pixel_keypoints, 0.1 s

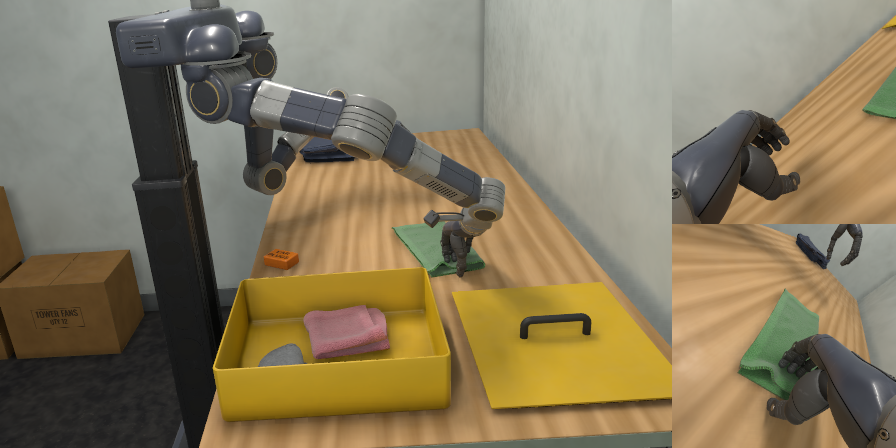R 265 89 1379, 6 88 46, -20 -44 87, 46, tips 15 17 124, 21 77 125, 4 77 125, -13 77 122, -28 80 110. L 180 -192 1760, 40 87 27, -89 30 35, 40, tips 14 -19 124, 21 -75 125, 4 -74 125, -13 -75 122, -28 -77 109. Base. Camera 639, -8 -92 -38

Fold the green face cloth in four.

R618488501621569503612550499t500506500i500497500m500498500r500494500l500493500 L546340500551404501573391499t500499500i500500500m500501500r500501500l500500500 B500500500
